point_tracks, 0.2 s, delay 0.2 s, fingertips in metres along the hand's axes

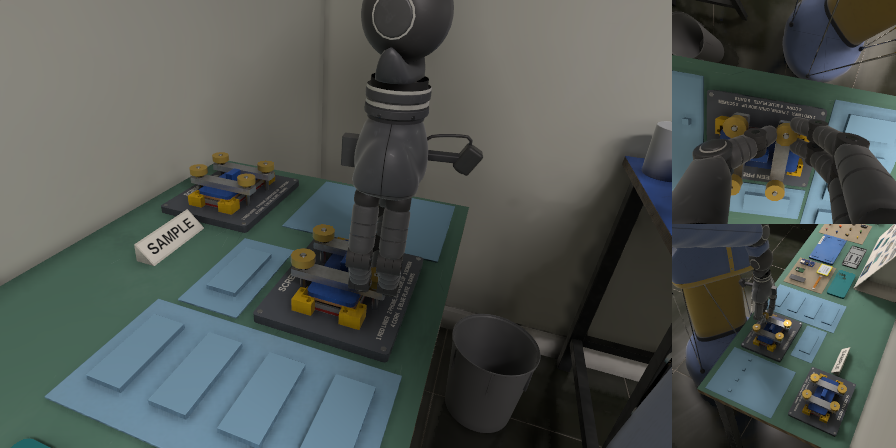R 49 51 496, -4 87 49, -25 47 -85, 15, tips 0 -20 176, 15 17 178, -15 18 178. Camera 1157, 4 -87 -50
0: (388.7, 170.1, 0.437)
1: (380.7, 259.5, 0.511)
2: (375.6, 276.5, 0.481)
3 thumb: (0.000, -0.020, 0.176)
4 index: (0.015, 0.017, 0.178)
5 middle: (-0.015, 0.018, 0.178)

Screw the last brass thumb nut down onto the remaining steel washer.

0: (388.8, 167.0, 0.436)
1: (380.6, 256.0, 0.512)
2: (375.7, 275.3, 0.478)
3 thumb: (0.000, -0.023, 0.176)
4 index: (0.015, 0.020, 0.178)
5 middle: (-0.015, 0.022, 0.178)
